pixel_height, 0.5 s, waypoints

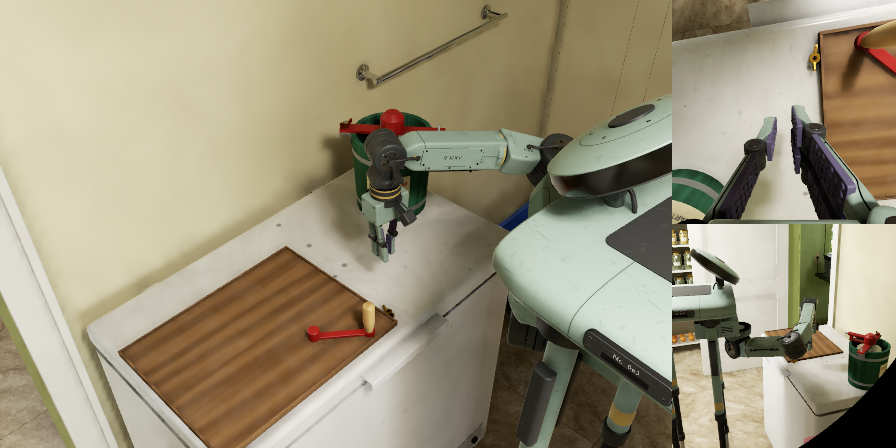R 66 949 1106, 0 100 0, -81 0 -58, 15. Base. Camera 1067, -3 62 78, 100 4 0

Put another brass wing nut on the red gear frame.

R390292072500500501500 B500500500
